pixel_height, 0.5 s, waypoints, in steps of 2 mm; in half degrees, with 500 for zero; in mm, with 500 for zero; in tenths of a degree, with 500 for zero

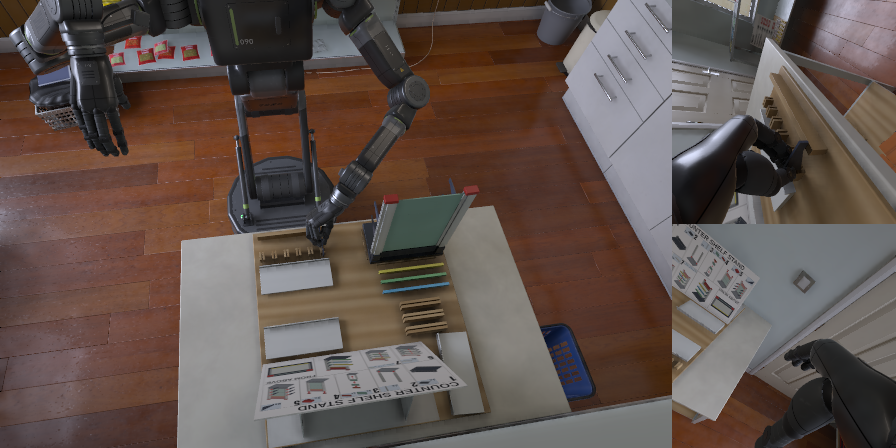R -390 664 573, 0 100 0, 15 0 -99, 96, tips 15 -12 123, 21 106 124, 4 106 125, -13 107 122, -28 104 102. L 7 1119 556, 9 84 -53, 99 -1 15, 0, tips 16 -41 124, 23 -54 125, 7 -53 126, -10 -40 62, -21 -40 56. Base. Camera 1981, 4 88 48, 100 -4 0

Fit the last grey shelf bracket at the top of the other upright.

R122125658500500500500 L321239434t502480492i498508497m498511494r500499495l500499497 B500500500
